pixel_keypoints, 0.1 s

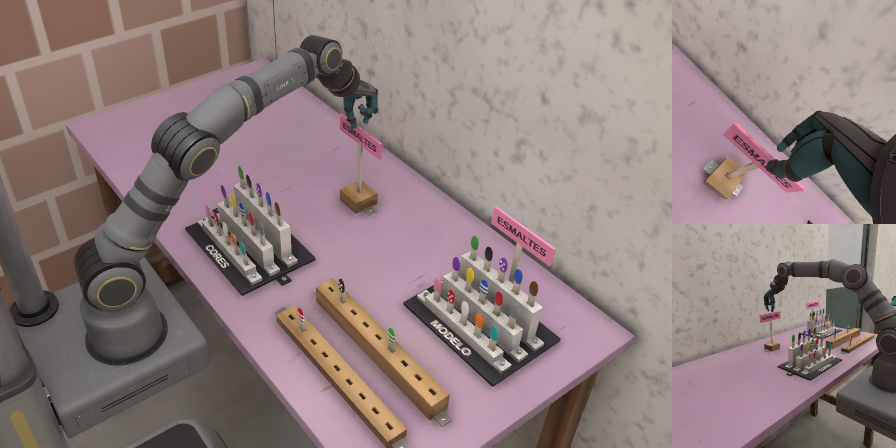R 50 -211 1512, -1 75 66, 81 -38 44, 8, tips 13 25 105, 13 54 105, 6 37 62. Base. Camera 1046, 0 -75 -66

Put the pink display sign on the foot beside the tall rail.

R525279507519357507526352506t500505500i500497500m500500500 B500500500
